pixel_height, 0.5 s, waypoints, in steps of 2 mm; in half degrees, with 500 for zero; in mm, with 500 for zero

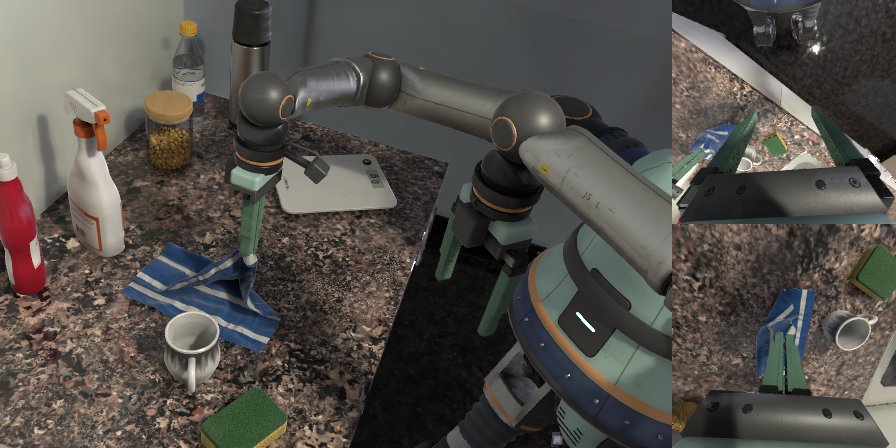R -39 653 717, -4 99 -11, -38 -12 -92, 2. L 221 537 540, 0 100 0, 43 0 -90, 80. Camera 1684, 8 64 77, 99 -13 0

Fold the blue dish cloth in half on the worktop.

R265210525500500500501 L465295574
